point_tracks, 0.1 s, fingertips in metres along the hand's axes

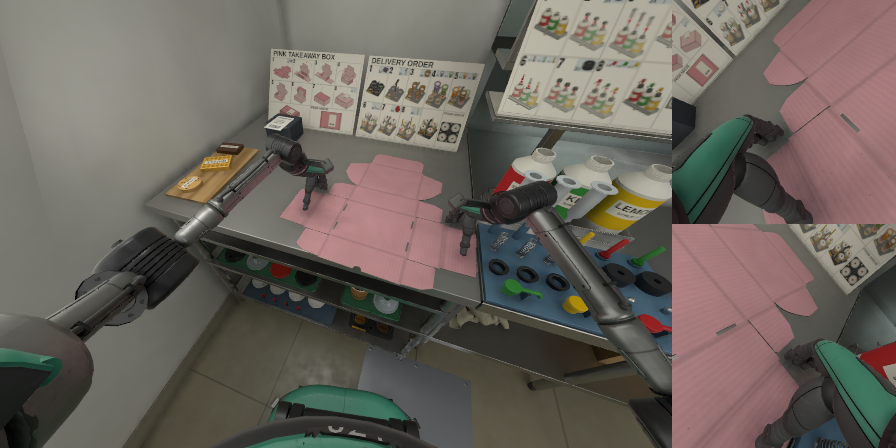R 322 27 597, 0 73 69, 8 -69 72, 96, tips 15 -12 123, 21 106 124, 4 107 125, -13 107 122, -28 104 102. L -65 -88 704, -3 72 69, -43 62 -66, 96, tips 15 12 123, 21 -106 124, 4 -107 125, -13 -107 122, -28 -104 102. Base. Head 7 42. Camera 486, -1 -67 -75
0: (474.8, 196.9, 0.515)
1: (462.7, 249.9, 0.555)
2: (449.4, 218.6, 0.639)
3 thumb: (0.015, -0.012, 0.123)
4 index: (0.021, 0.106, 0.124)
5 middle: (0.004, 0.107, 0.125)
6 ring: (-0.013, 0.107, 0.122)
7 little: (-0.028, 0.104, 0.102)
10: (312.7, 159.9, 0.621)
11: (304.7, 205.3, 0.666)
12: (322.7, 185.6, 0.742)
13 thumb: (0.015, 0.012, 0.123)
14 index: (0.021, -0.106, 0.124)
15 middle: (0.004, -0.107, 0.125)
16 ring: (-0.013, -0.107, 0.122)
17 little: (-0.028, -0.104, 0.102)
base: (0.000, 0.000, 0.000)
head: (0.120, 0.733)

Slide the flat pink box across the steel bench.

0: (472.7, 197.8, 0.516)
1: (461.1, 250.9, 0.555)
2: (447.8, 219.8, 0.640)
5 middle: (0.004, 0.106, 0.125)
10: (313.4, 161.4, 0.621)
11: (305.1, 206.9, 0.664)
12: (323.1, 187.3, 0.742)
15 middle: (0.004, -0.106, 0.125)
